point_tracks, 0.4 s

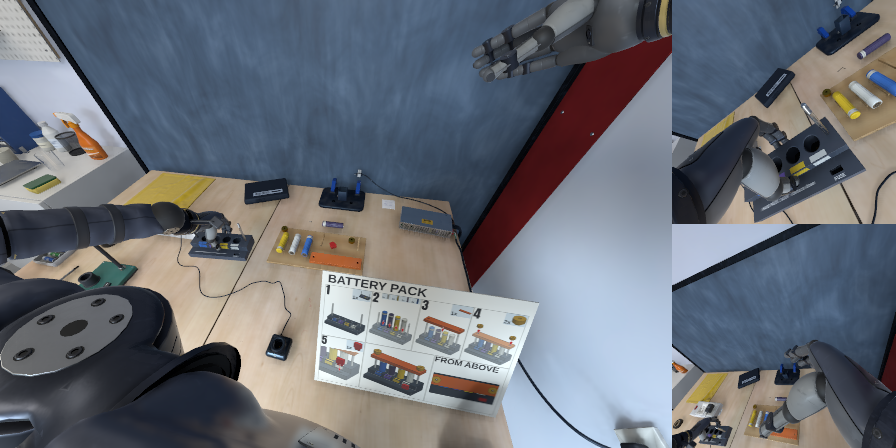R 211 -226 321, -78 23 58, 29 -69 67, 96, tips 15 -12 123, 21 106 124, 4 106 125, -13 107 122, -28 104 102. L -356 49 723, 0 70 72, -7 72 -69, 44, tips 14 -17 124, 24 -75 126, 6 -76 126, -10 -43 56, -22 -42 51. Base. Head 29 46. Camera 682, 0 -70 -72
0: (613.8, -8.4, 0.252)
1: (493.1, 71.5, 0.282)
2: (480.8, 53.2, 0.360)
3: (0.015, -0.012, 0.123)
4: (0.021, 0.106, 0.124)
5: (0.004, 0.106, 0.125)
6: (-0.013, 0.107, 0.122)
7: (-0.028, 0.104, 0.102)
10: (206.2, 210.3, 0.637)
11: (217.1, 246.5, 0.701)
12: (225.6, 230.9, 0.745)
13: (0.014, -0.017, 0.124)
14: (0.024, -0.075, 0.126)
15: (0.006, -0.076, 0.126)
16: (-0.010, -0.043, 0.056)
17: (-0.022, -0.042, 0.051)
base: (0.000, 0.000, 0.000)
head: (0.498, 0.798)

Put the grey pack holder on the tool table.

0: (614.7, -8.5, 0.251)
1: (493.7, 71.5, 0.282)
2: (481.2, 53.2, 0.359)
10: (214.3, 220.2, 0.682)
11: (224.4, 252.5, 0.746)
12: (230.5, 241.3, 0.782)
13: (0.018, -0.050, 0.114)
14: (0.022, -0.058, 0.121)
15: (0.006, -0.058, 0.120)
16: (-0.011, -0.043, 0.056)
